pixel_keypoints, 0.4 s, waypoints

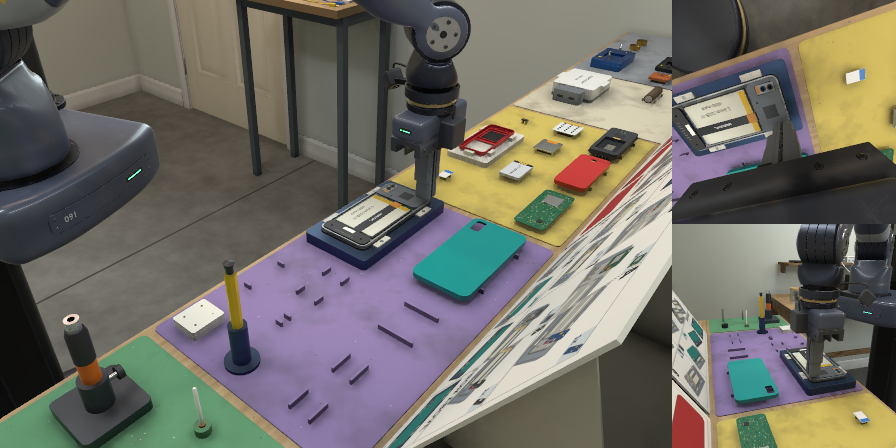R 127 -50 812, 3 84 54, 66 -42 62, 2. Base. Camera 449, -1 -83 -55

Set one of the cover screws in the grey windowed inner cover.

R592327500582451498592441502 B500500500
